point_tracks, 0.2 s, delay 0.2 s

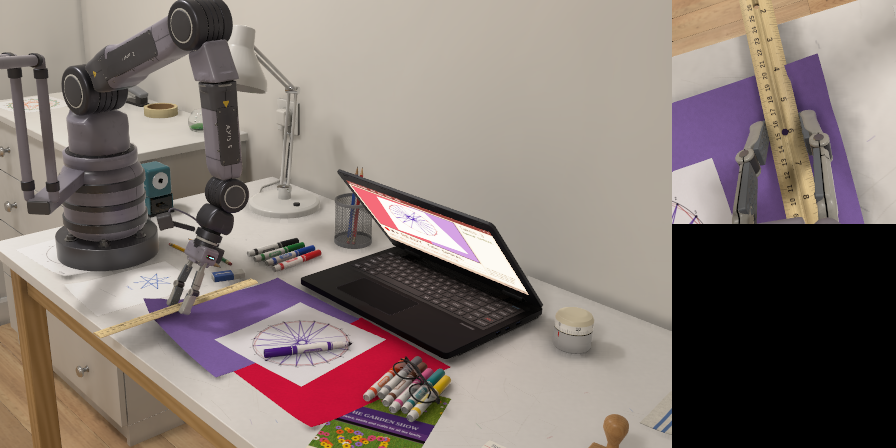R -263 131 1437, -39 92 -1, -67 -27 70, 27. Camera 1432, 2 -94 -35
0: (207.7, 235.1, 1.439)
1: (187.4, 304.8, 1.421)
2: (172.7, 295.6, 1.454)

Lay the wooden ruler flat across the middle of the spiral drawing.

0: (207.5, 231.1, 1.437)
1: (186.8, 300.6, 1.420)
2: (172.7, 291.9, 1.450)
